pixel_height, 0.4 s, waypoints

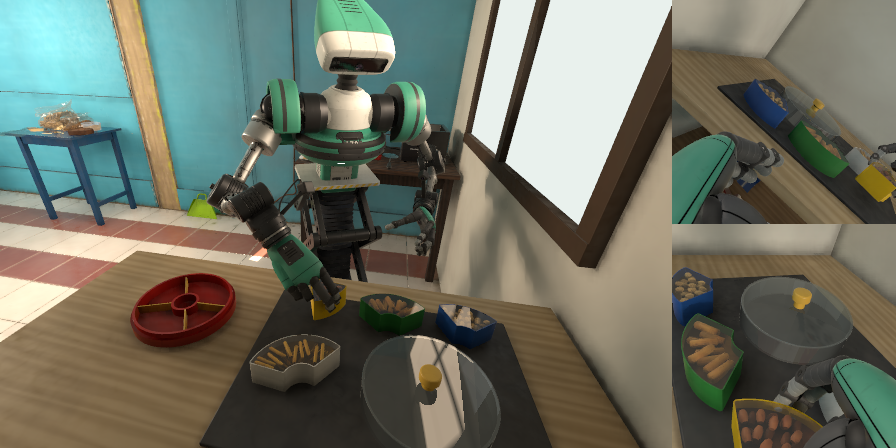R -16 392 484, 32 92 22, 56 1 -83, 54, tips 15 11 124, 24 79 125, 6 80 125, -10 42 56, -22 41 51. L 196 396 741, -82 26 -51, -53 1 85, 96, tips 15 12 123, 21 -106 124, 4 -106 125, -13 -107 122, -28 -104 102. Base. Camera 467, 1 44 90, 100 -3 0

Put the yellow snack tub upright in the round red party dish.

R305283096500499500486t502527496i499486498m500487497r499501499l500500500 L402234071 B500500500
